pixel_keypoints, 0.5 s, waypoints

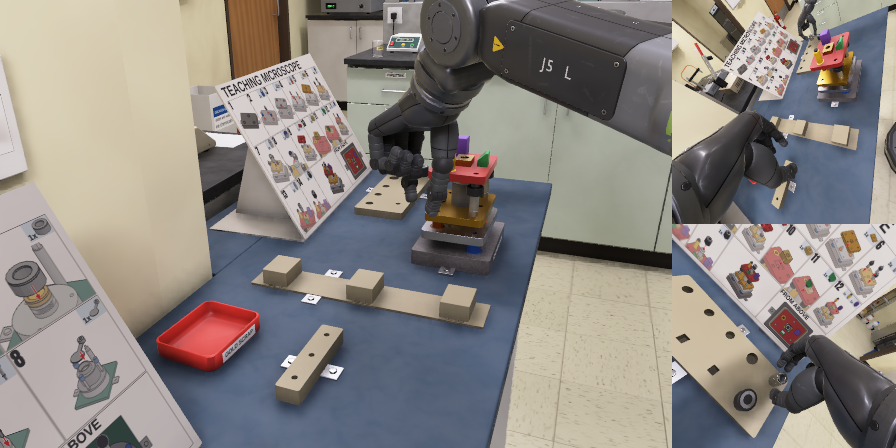R 148 -148 1334, 3 92 40, -99 -3 13, 34, tips 15 22 125, 24 71 126, 6 71 126, -10 41 66, -21 39 60. L 95 -30 662, 3 92 40, 38 36 -85, 17, tips 15 -24 124, 15 -69 126, 6 -43 74, -10 -40 66, -21 -39 60. Base. Camera 439, -2 -92 -40

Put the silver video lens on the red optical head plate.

R565322500573401501555401499t499509500i500490500m500491500r500500500l500500500 L586297500592466500576450500t500500500i500500500m500500499r500500500l500500499 B500500500
